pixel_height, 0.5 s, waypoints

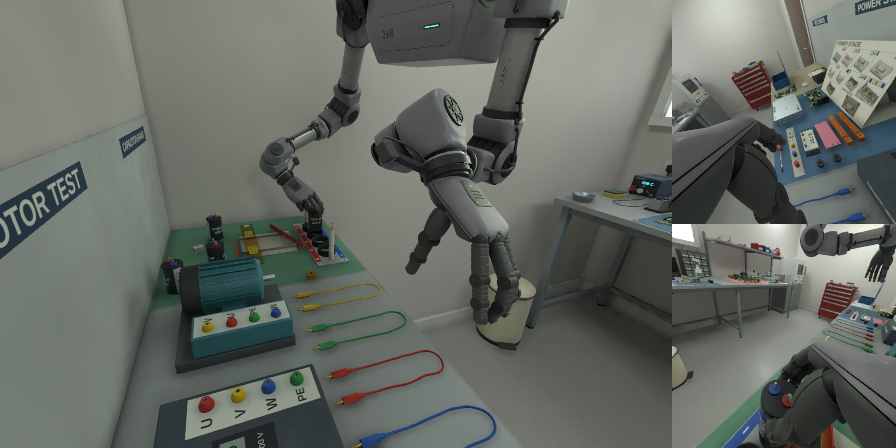R -68 388 1047, 36 89 28, 64 -2 -76, 44, tips 15 16 124, 23 75 125, 5 75 125, -12 43 56, -28 40 50. L 144 224 335, -16 98 -11, -52 1 85, 96, tips 15 12 123, 26 -105 124, 5 -106 125, -16 -106 122, -40 -102 103. Base. Camera 499, 1 39 92, 100 -2 0

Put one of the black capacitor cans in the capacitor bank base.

R313212101500498502485t503528493i499486497m500486496r500500500l500500500 L445286275 B500500500
